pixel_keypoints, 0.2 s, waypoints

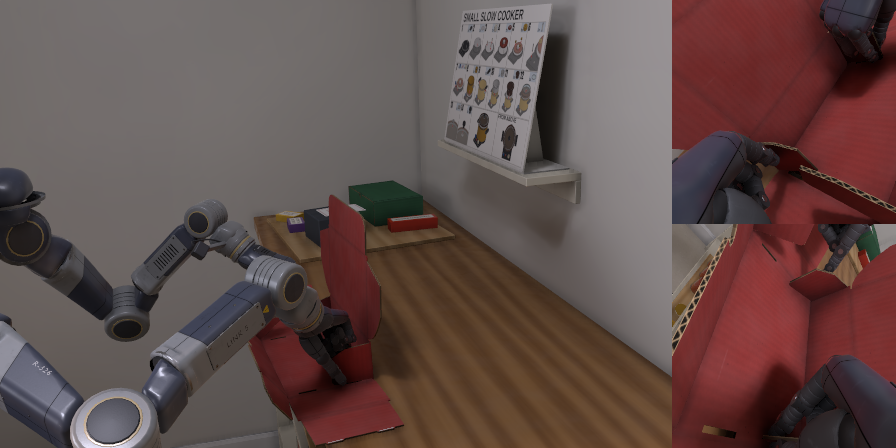R 3 243 1123, 44 88 18, 8 -23 97, 0, tips 10 36 124, 18 46 124, 6 45 61, -10 43 55, -22 42 51. L -96 167 1332, 26 94 20, -92 18 35, 71, tips 15 12 123, 15 -105 124, 6 -43 75, -10 -40 66, -21 -39 59. Base. Camera 1421, -6 -96 -28

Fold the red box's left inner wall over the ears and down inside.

R472641503502742500503731504t508533485i505473483m500500501r499499501l501499501 L420533521419623519460612518t501501500i499500499m500499500r500500500l500500501 B500500500
